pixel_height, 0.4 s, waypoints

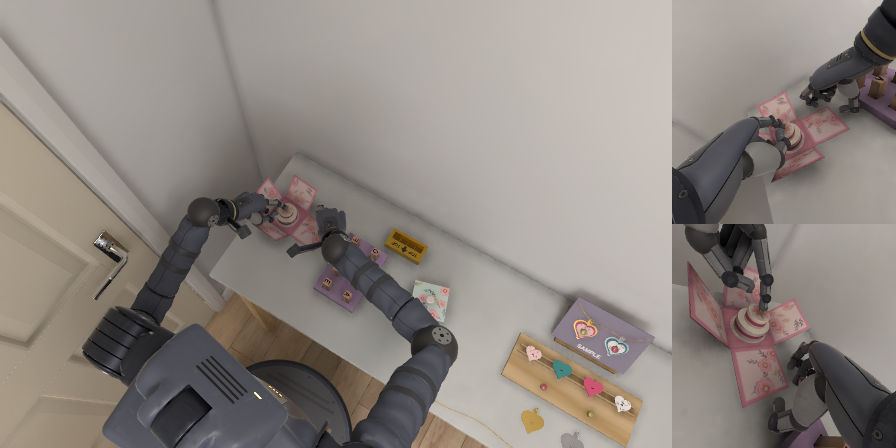R -25 1320 497, -1 100 7, -15 -7 99, 28, tips 16 17 107, 16 77 108, 6 44 73, -10 40 65, -21 39 59. L -180 1273 503, 22 96 -15, -59 1 -80, 0, tips 33 -78 94, 30 -112 120, 5 -41 64, -10 -38 59, -22 -37 55. Base. Camera 1328, 0 93 37, 100 0 0

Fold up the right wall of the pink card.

R324232000499500500501t499499500i500500500m500500501r500500501l500500500 L265223053499499501501t500500501i498503502m500501501r500500500l500500500 B500500500
